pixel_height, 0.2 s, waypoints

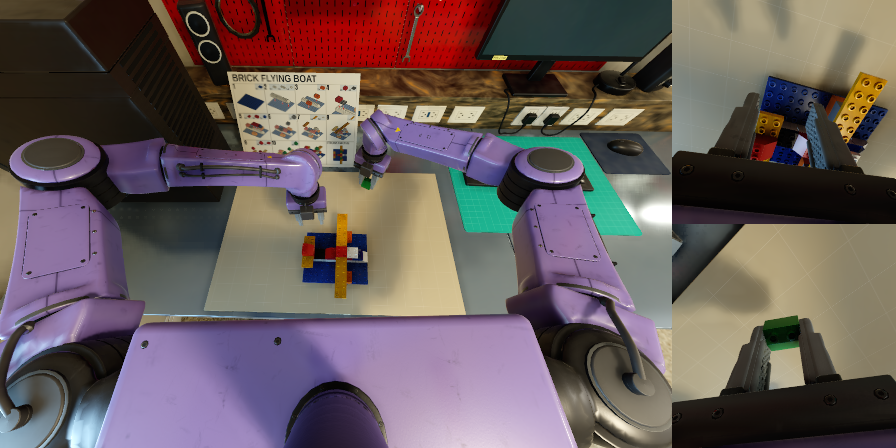R 106 605 463, 0 100 0, 87 0 -50, 30. L -71 571 305, 1 100 0, 100 -1 7, 48. Base. Head -1 63. Camera 683, 0 89 45, 100 0 0

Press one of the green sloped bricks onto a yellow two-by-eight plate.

R359196093499416500470 L285198094501489501500 E500499
